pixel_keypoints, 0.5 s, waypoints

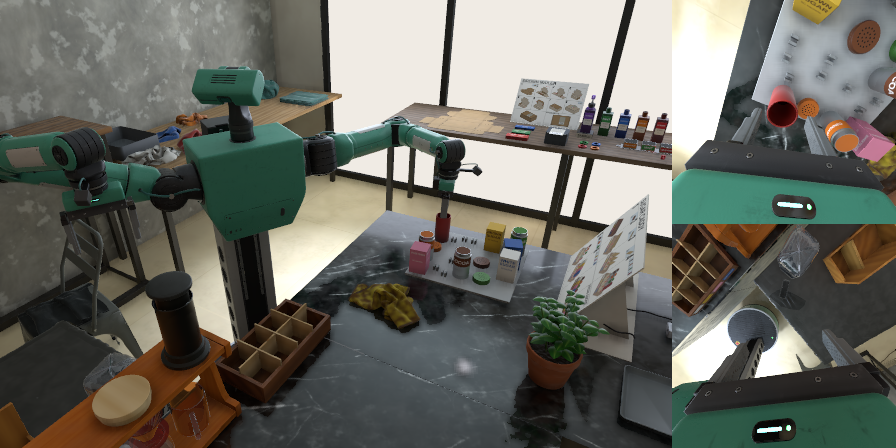R -495 35 1005, 3 87 49, -87 26 -41, 110. L 368 -49 1569, 2 87 49, -27 47 -84, 64. Base. Camera 863, -3 -87 -49

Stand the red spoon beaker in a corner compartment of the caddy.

R257448500 L608445515 B500500500
